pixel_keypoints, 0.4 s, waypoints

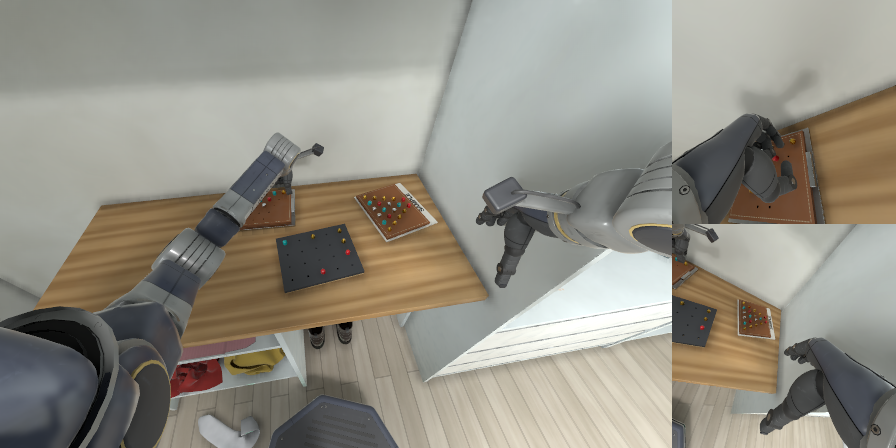R 247 35 396, 0 66 75, 18 -74 65, 96, tips 15 -12 123, 21 106 124, 4 106 125, -13 107 122, -28 104 102. L -162 -115 817, 0 65 76, 44 68 -59, 11, tips 17 -29 106, 18 -66 108, 7 -44 74, -10 -40 66, -21 -39 60. Base. Camera 618, 0 -66 -75

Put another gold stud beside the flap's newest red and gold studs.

R701444501 L459428406463484409465469423t500500500i500500500m500500500l500500500 B500500500
